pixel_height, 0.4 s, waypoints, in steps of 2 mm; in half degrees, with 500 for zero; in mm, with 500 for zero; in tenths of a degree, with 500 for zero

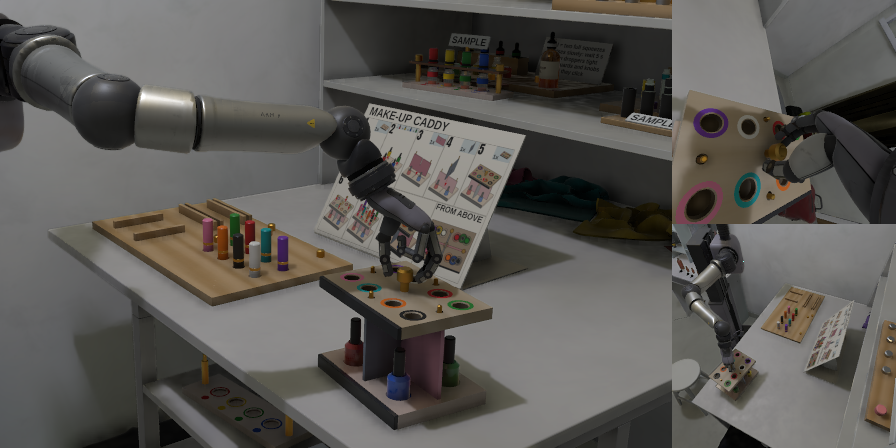R 100 400 1089, -6 100 -6, 97 4 -25, 30, tips 12 18 105, 20 60 105, 5 61 105, -9 35 52. Base. Camera 1327, 1 30 96, 100 -2 0

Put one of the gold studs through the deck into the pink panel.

R398243478500500500494t500503500i500499500m500497500r500500502 B500500500
